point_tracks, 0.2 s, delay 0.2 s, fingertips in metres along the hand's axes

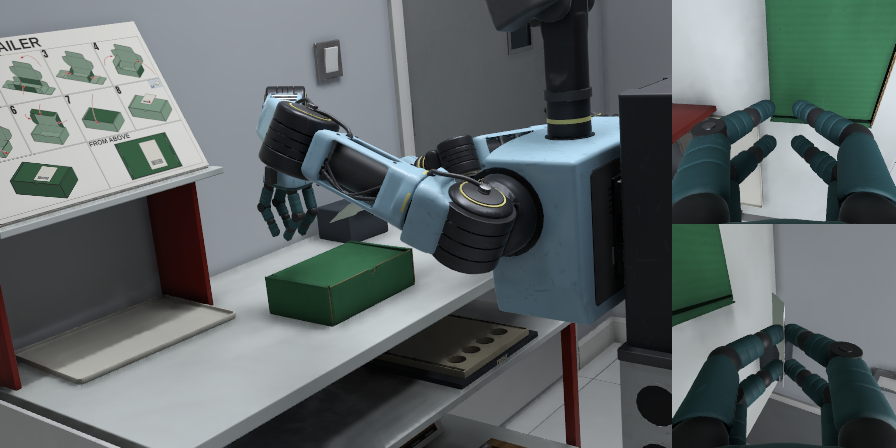R 75 -57 1785, -64 27 72, -37 -93 2, 0, tips 18 -6 131, 19 7 132, -19 6 131, -19 -7 131. L -83 7 1642, 1 94 33, 76 21 -62, 14, tips 19 15 131, 19 -15 131, -19 -15 131, -19 15 131. Base. Camera 1412, -11 -96 -25
0: (417.8, 174.3, 1.698)
1: (376.1, 198.1, 1.785)
2: (372.2, 188.5, 1.785)
3 thumb: (0.018, -0.006, 0.131)
4 index: (0.019, 0.007, 0.132)
5 middle: (-0.019, 0.006, 0.131)
6 ring: (-0.019, -0.007, 0.131)
10: (286.3, 161.8, 1.602)
11: (294.8, 229.2, 1.631)
12: (281.1, 225.1, 1.652)
13 thumb: (0.019, 0.015, 0.131)
14 index: (0.019, -0.015, 0.131)
15 middle: (-0.019, -0.015, 0.131)
16 ring: (-0.019, 0.015, 0.131)
base: (0.000, 0.000, 0.000)

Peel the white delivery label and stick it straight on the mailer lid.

0: (405.7, 195.9, 1.594)
1: (361.9, 220.8, 1.679)
2: (357.7, 210.7, 1.680)
3 thumb: (0.018, -0.002, 0.130)
4 index: (0.019, 0.000, 0.129)
5 middle: (-0.019, 0.003, 0.129)
6 ring: (-0.019, -0.004, 0.129)
10: (286.0, 162.0, 1.602)
11: (294.6, 229.4, 1.631)
12: (280.8, 225.3, 1.652)
